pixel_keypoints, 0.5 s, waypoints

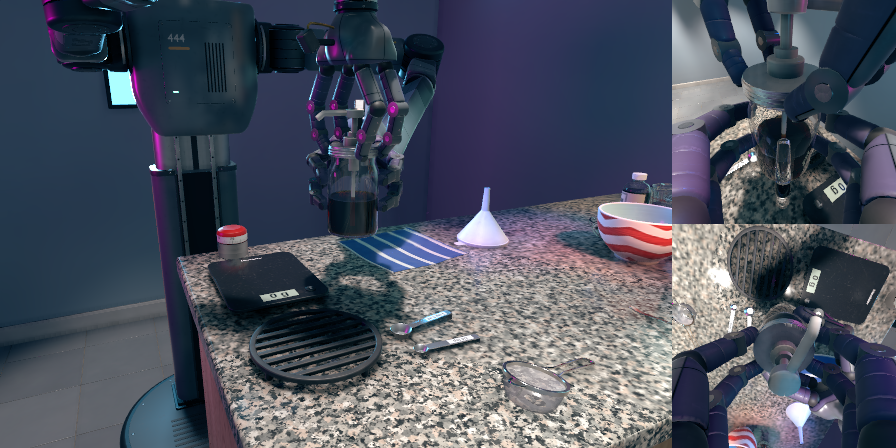R 28 -115 680, 1 96 29, -65 -22 73, 57, tips 23 -38 175, 22 38 175, -22 35 175, -22 -35 175. L 26 -51 700, -10 53 -84, -100 -3 9, 68, tips 22 43 176, 22 -44 176, -22 -44 175, -22 44 175. Camera 352, 0 -96 -29

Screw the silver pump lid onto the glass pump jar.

R519256500519390499517380503t499529490i503458484m504462486r504537487 L521398499493445498540446500t500468491i500546485m500546485r500456486
